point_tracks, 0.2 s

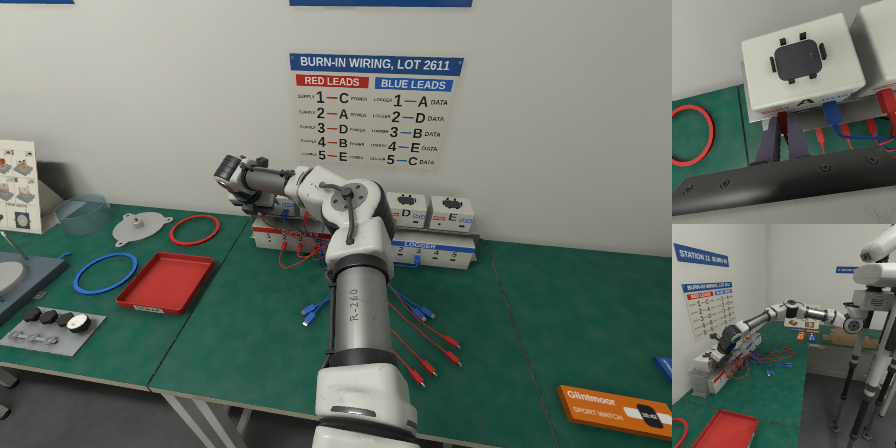R -209 -42 870, 8 31 95, 99 10 -11, 11. Base. Head 7 39. Camera 658, 0 -78 -63
0: (249.0, 191.8, 0.756)
1: (258.3, 208.2, 0.872)
2: (268.4, 209.2, 0.868)
base: (0.000, 0.000, 0.000)
head: (0.126, 0.675)

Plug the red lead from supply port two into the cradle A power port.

0: (248.8, 191.7, 0.756)
1: (256.2, 208.2, 0.872)
2: (270.3, 209.6, 0.867)
